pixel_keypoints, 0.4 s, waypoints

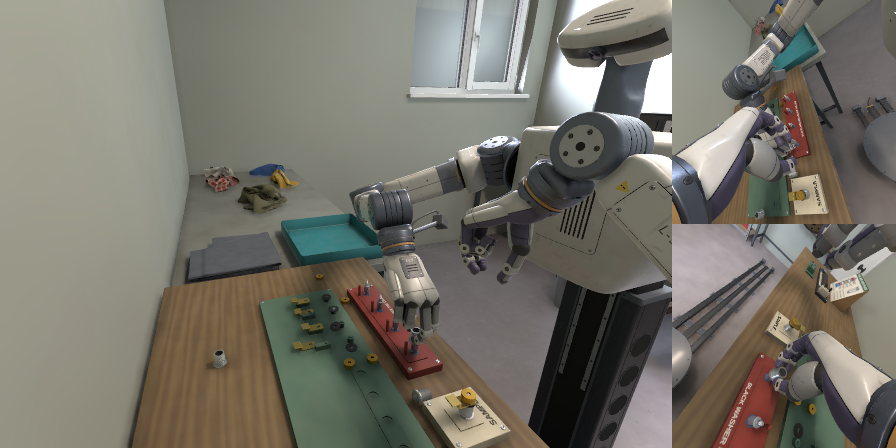R 142 190 615, -2 94 34, 30 33 -89, 13, tips 15 33 125, 24 61 125, 7 61 125, -10 41 61, -21 40 55. L 234 69 522, -1 94 34, 54 29 -79, 25, tips 15 -27 124, 24 -67 125, 6 -67 125, -10 -40 66, -21 -39 59. Base. Camera 457, 0 -94 -35

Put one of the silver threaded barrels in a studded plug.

R585569502575654493581663512t500504499i499498500m500498499r500500500l501500500 L666451500668576496638557503t500500500i500499500m500500500r500500499l500500500 B500500500
